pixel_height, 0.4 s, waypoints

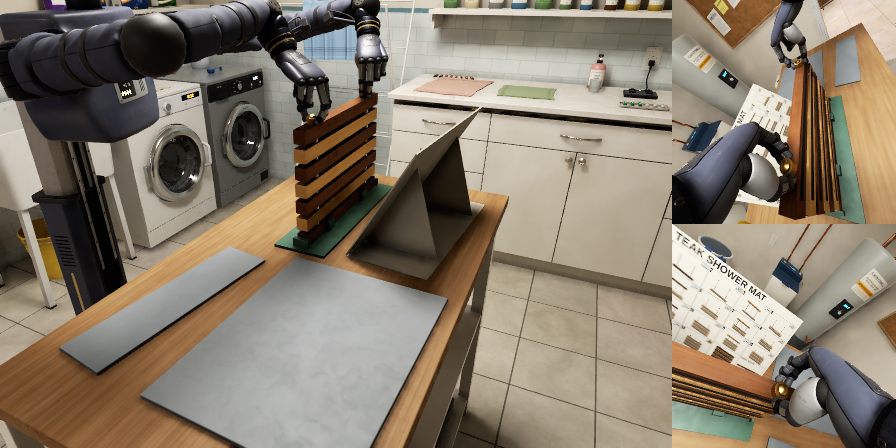R -54 258 996, 0 100 0, 79 0 -62, 18, tips 14 30 124, 23 63 125, 7 64 125, -10 42 56, -22 42 51. L 70 257 1247, 0 100 0, -7 0 100, 18, tips 14 -30 124, 24 -63 126, 6 -62 125, -10 -42 56, -22 -41 51. Base. Camera 550, -1 46 89, 100 1 0

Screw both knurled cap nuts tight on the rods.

R311116292500500501485t503513496i499495499m500496499r500501500l500500500 L363090292500500500485t501488496i499505498m499506498r500500500l501501501
